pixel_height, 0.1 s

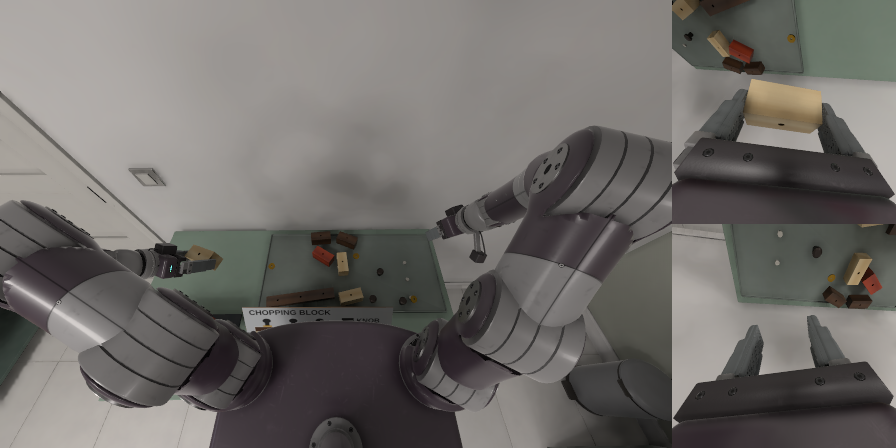R 304 587 390, -11 93 35, -95 0 -31, 56. L -385 610 313, 38 79 48, -90 19 39, 85. Base. Head 0 54. Camera 943, 0 81 58, 100 0 0

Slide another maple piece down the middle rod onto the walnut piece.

R439232356 L173274339499484504490 E501500
